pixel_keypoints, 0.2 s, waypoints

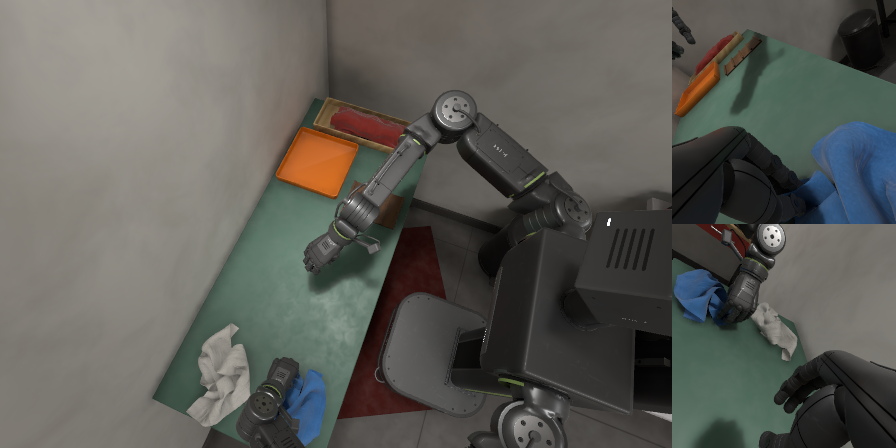R -32 107 858, -7 43 90, -82 49 -30, 26, tips 13 20 104, 18 59 105, 3 59 106, -10 59 102, -23 61 92. L -117 397 877, -1 45 89, -37 83 -43, 0, tips 14 -29 105, 21 -41 105, 5 -42 106, -11 -38 103, -23 -40 92. Base. Camera 1783, -1 -39 -92

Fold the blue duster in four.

R488535500495553501478569499t500500500i500500500m500500500r500500500l500500500 L450719483452730484457714488t501474489i495511495m499507496r500499500l500499500 B500500500
